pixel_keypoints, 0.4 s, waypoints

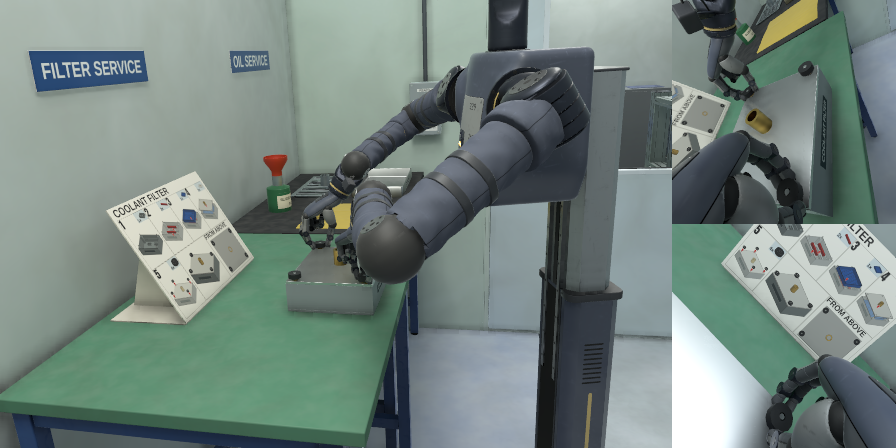R -42 49 1457, 7 96 28, -100 6 4, 21, tips 13 28 124, 24 64 125, 6 64 125, -10 40 61, -21 39 55. L 61 111 1217, 5 96 28, 32 25 -91, 21, tips 20 -29 124, 24 -66 125, 6 -64 125, -10 -40 62, -21 -40 56. Base. Camera 1396, -6 -96 -28

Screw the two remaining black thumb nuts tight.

R480461500487528495479526505t506531489i497486496m500486494r500501497l500501497 L526496501526577509529572493t494473490i498515495m500514494r500500496l500500497 B500500500
